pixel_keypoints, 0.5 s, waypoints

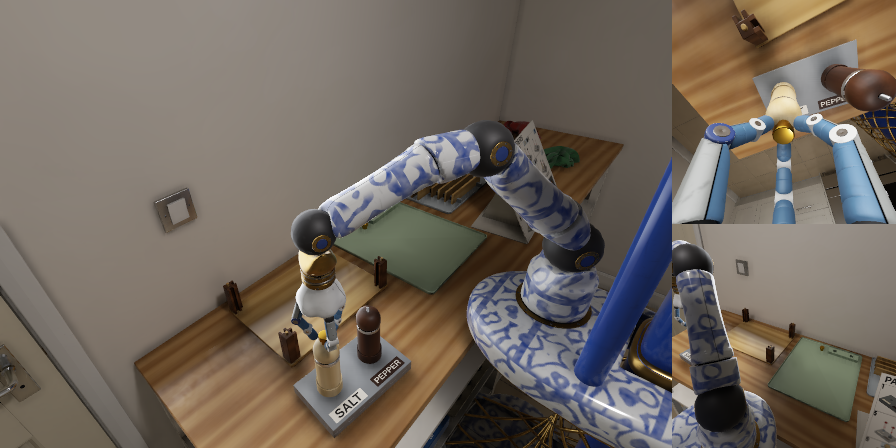R -22 219 764, 5 82 57, 99 4 -15, 27, tips 0 -22 146, 18 11 147, -19 11 147. Base. Camera 812, -6 -82 -56

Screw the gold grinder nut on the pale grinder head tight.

R483598500482660502494666499t500514495i483490491m517490492 B500500500
